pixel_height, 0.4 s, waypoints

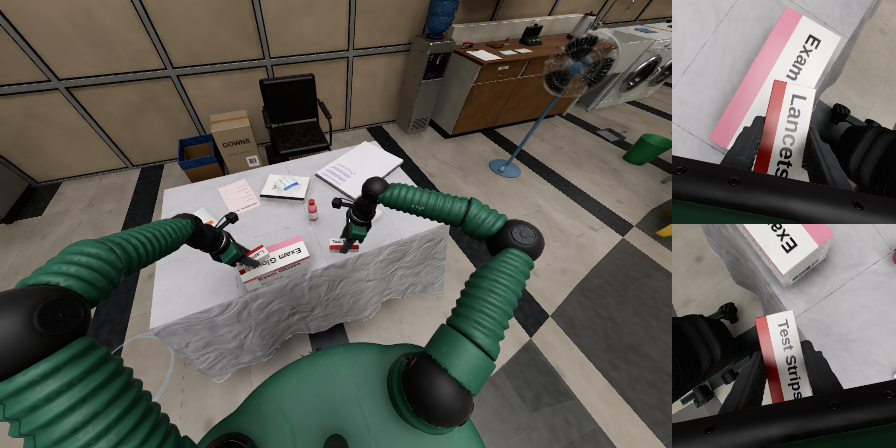R 27 652 423, -29 96 -1, 0 1 100, 40. L -286 665 375, 26 94 23, 66 0 -75, 45. Base. Camera 848, 0 79 62, 100 0 0

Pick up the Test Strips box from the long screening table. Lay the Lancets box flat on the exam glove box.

R343243195500471501491 L266250145502529499492 B500500500
